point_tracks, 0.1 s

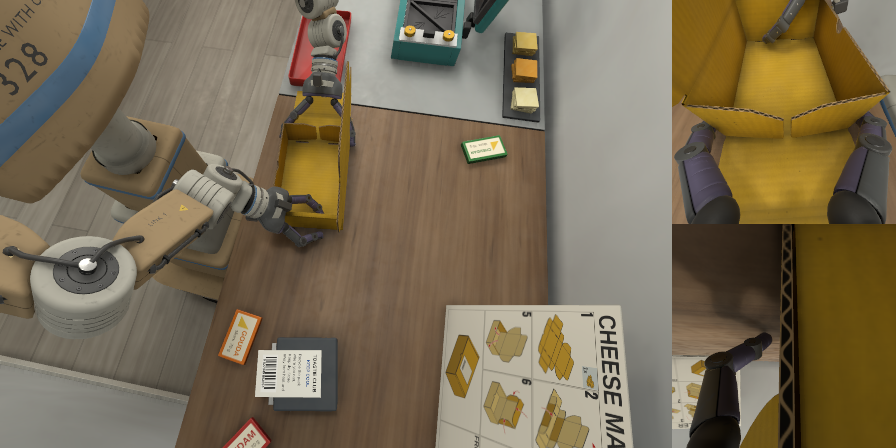R -38 2 748, 73 27 63, 9 -95 31, 27, tips 0 -22 146, 0 22 146. L -41 -202 815, -9 97 23, -99 -11 5, 126, tips 0 87 138, 0 -81 141. Base. Camera 724, -2 -33 -94
0: (271.8, 207.5, 0.672)
1: (316.5, 234.2, 0.740)
2: (318.8, 213.9, 0.755)
3: (0.000, -0.022, 0.146)
4: (0.000, 0.022, 0.146)
10: (321.9, 86.0, 0.787)
11: (287.9, 136.1, 0.819)
12: (348.0, 141.8, 0.811)
13: (0.000, 0.087, 0.138)
14: (0.000, -0.081, 0.141)
base: (0.000, 0.000, 0.000)

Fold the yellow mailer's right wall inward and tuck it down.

0: (269.9, 206.3, 0.675)
1: (316.4, 232.8, 0.739)
2: (318.6, 212.5, 0.754)
3: (0.000, -0.023, 0.146)
4: (0.000, 0.022, 0.147)
10: (321.7, 85.7, 0.788)
11: (287.8, 135.9, 0.819)
12: (347.9, 141.4, 0.811)
13: (0.000, 0.074, 0.144)
14: (0.000, -0.063, 0.147)
